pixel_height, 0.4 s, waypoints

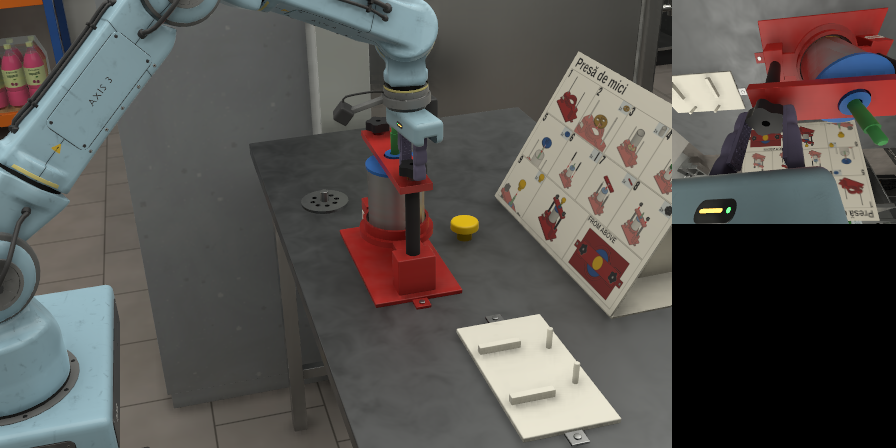R 77 527 1167, 0 100 0, -35 0 93, 36. Base. Camera 736, -3 47 88, 100 5 0

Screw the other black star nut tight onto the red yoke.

R416160208500603500464 B500500500
